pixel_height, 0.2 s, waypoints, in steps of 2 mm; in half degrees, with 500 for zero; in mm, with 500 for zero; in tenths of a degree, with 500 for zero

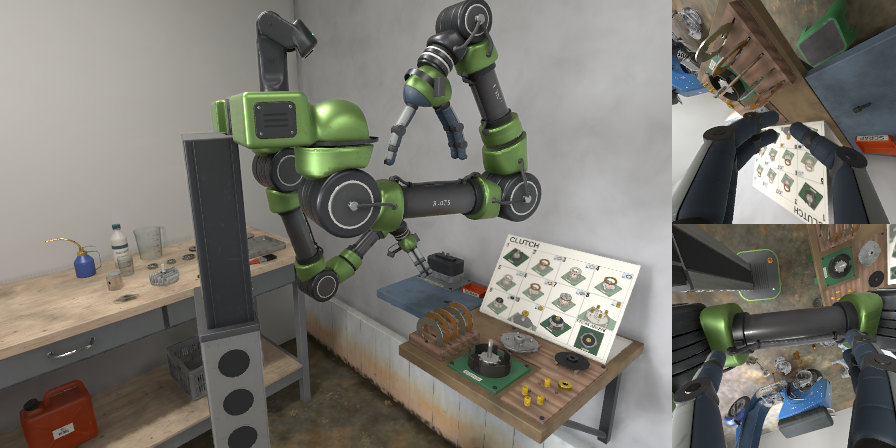R 164 89 778, 0 100 0, 94 0 35, 126, tips 0 -75 146, 12 74 147, -12 74 147. L 292 556 1340, 48 77 -41, 20 36 91, 12, tips 0 15 145, 12 -14 146, -12 -14 146. Base. Camera 1576, -1 27 96, 100 4 0

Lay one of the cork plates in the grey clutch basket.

R425153744500500500500 L427274512507523494501t500500500i500499500m500499500 B500500500
